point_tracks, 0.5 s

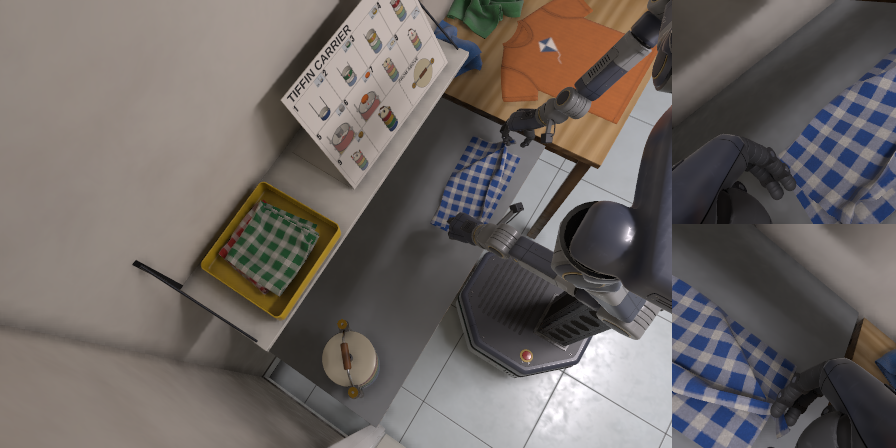R 548 -249 1528, 17 45 88, -87 -34 35, 26, tips 15 26 124, 24 67 125, 6 68 125, -10 40 66, -22 39 59. L 376 21 1454, 21 27 94, 75 57 -33, 31, tips 15 -24 124, 24 -70 125, 6 -70 125, -10 -41 66, -21 -39 60. Base. Camera 1484, -13 -34 -93
0: (521.1, 116.0, 1.423)
1: (522.7, 143.3, 1.520)
2: (507.7, 139.0, 1.536)
3: (0.015, 0.026, 0.124)
4: (0.024, 0.067, 0.125)
5: (0.006, 0.068, 0.125)
6: (-0.010, 0.040, 0.066)
7: (-0.022, 0.039, 0.059)
10: (466.6, 218.8, 1.341)
11: (472.5, 235.6, 1.445)
12: (457.7, 225.3, 1.462)
13: (0.015, -0.024, 0.124)
14: (0.024, -0.070, 0.125)
15: (0.006, -0.070, 0.125)
16: (-0.010, -0.041, 0.066)
17: (-0.021, -0.039, 0.060)
base: (0.000, 0.000, 0.000)

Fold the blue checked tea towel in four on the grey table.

0: (521.4, 115.9, 1.423)
1: (522.9, 143.2, 1.520)
2: (507.9, 138.9, 1.536)
3: (0.014, 0.026, 0.125)
5: (0.006, 0.067, 0.125)
6: (-0.010, 0.040, 0.065)
7: (-0.022, 0.040, 0.059)
10: (475.7, 214.7, 1.354)
11: (480.1, 231.4, 1.459)
12: (464.2, 221.8, 1.475)
13: (0.015, -0.023, 0.124)
14: (0.024, -0.071, 0.125)
15: (0.006, -0.071, 0.125)
16: (-0.010, -0.041, 0.065)
